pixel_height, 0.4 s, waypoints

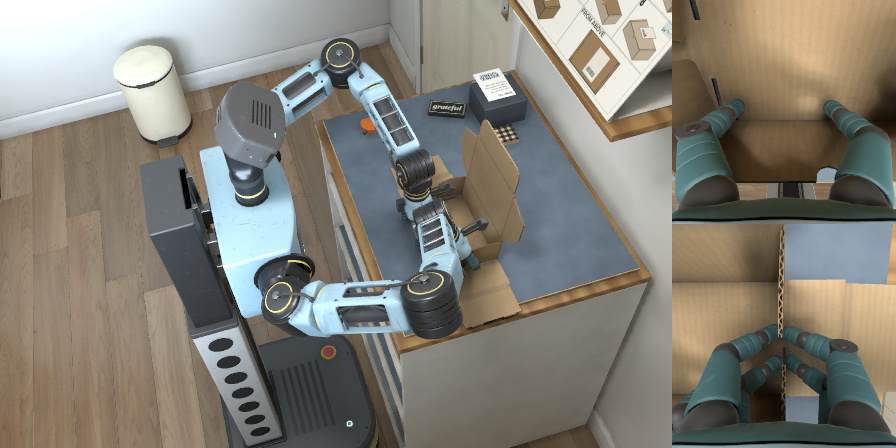R 164 1385 950, 36 93 11, 29 0 -96, 0, tips 19 -9 129, 19 5 125, -19 7 127, -19 -7 126. L 65 1394 1065, 3 100 1, 27 0 -96, 80, tips 19 48 131, 19 -48 131, -19 -48 131, -19 48 131. Base. Camera 1422, -8 78 62, 100 10 0

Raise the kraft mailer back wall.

R465263032487500497500t500516491i500479488m500477487r500522488 L418230016499499503501t501503500i500502501m500499500r500500500 B500500500
